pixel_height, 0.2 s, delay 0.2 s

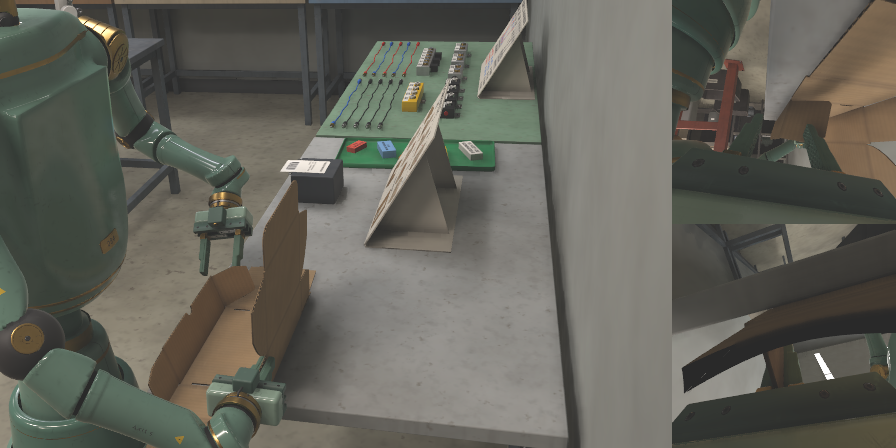R -144 747 982, 21 8 97, -98 -3 21, 3. L -261 742 1296, -4 59 -80, 98 -16 -16, 57. Base. Camera 805, -2 45 89, 100 4 0

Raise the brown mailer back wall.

R265364058500500500498 L215269046502500502476 B500500500
